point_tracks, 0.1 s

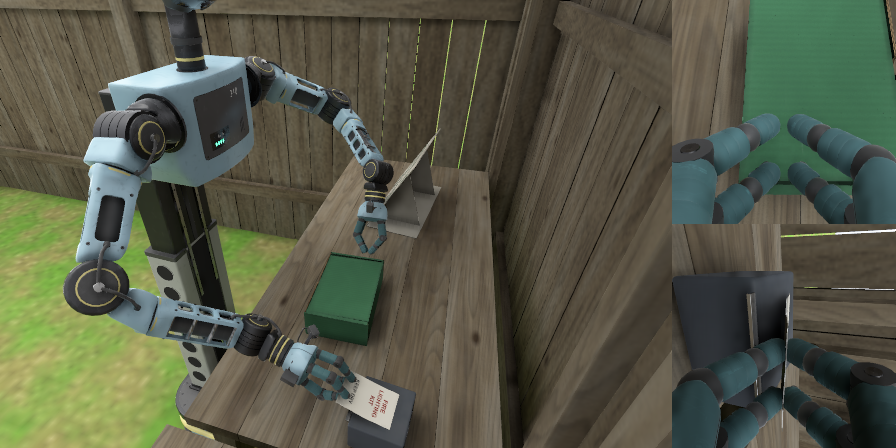R 19 330 773, 89 44 -14, 27 -73 -62, 0, tips 19 -4 130, 19 7 130, -19 5 131, -19 -7 131. L 93 70 1093, -13 99 -1, -97 -12 23, 4, tips 18 10 132, 19 -10 131, -19 -10 131, -19 11 131. Base. Camera 808, -1 -83 -56
0: (292.8, 356.8, 0.789)
1: (343.1, 388.1, 0.779)
2: (346.0, 383.5, 0.767)
3: (0.019, -0.004, 0.130)
4: (0.019, 0.007, 0.130)
5: (-0.019, 0.005, 0.131)
6: (-0.019, -0.007, 0.131)
10: (372.8, 206.0, 1.094)
11: (363.4, 247.0, 1.095)
12: (371.6, 248.1, 1.090)
13: (0.018, 0.010, 0.132)
14: (0.019, -0.010, 0.131)
15: (-0.019, -0.010, 0.131)
16: (-0.019, 0.011, 0.131)
base: (0.000, 0.000, 0.000)

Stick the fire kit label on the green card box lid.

0: (292.6, 340.3, 0.762)
1: (343.1, 373.9, 0.759)
2: (346.7, 369.4, 0.746)
3: (0.019, 0.006, 0.124)
4: (0.019, -0.010, 0.120)
5: (-0.019, -0.015, 0.120)
6: (-0.019, 0.010, 0.121)
10: (372.8, 205.9, 1.094)
11: (363.5, 246.9, 1.095)
12: (371.6, 248.1, 1.090)
13: (0.018, 0.009, 0.131)
14: (0.019, -0.011, 0.131)
16: (-0.019, 0.010, 0.132)
